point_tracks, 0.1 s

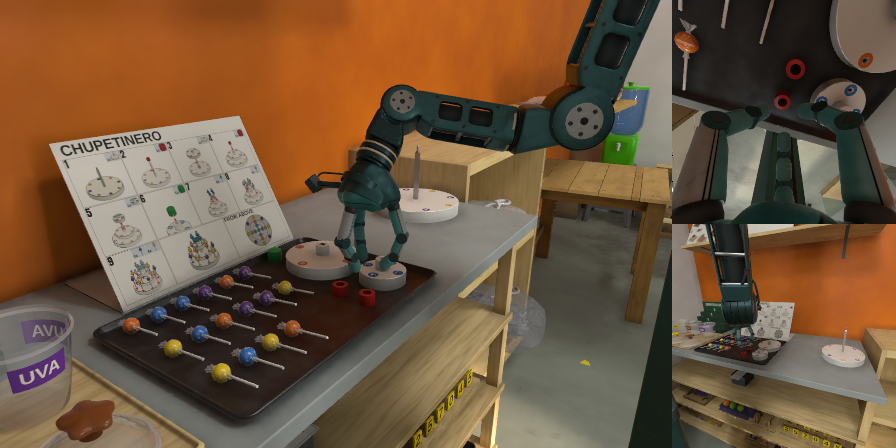R 52 56 852, 0 95 33, 72 -23 65, 38, tips 0 -28 153, 24 14 153, -24 14 153. Base. Camera 1237, -1 -94 -33
0: (367.8, 186.2, 0.813)
1: (354.1, 262.3, 0.833)
2: (378.6, 252.6, 0.871)
3: (0.000, -0.028, 0.153)
4: (0.024, 0.014, 0.153)
5: (-0.024, 0.014, 0.153)
base: (0.000, 0.000, 0.000)

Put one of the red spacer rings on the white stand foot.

0: (367.0, 202.8, 0.818)
1: (353.4, 278.1, 0.838)
2: (377.9, 267.6, 0.877)
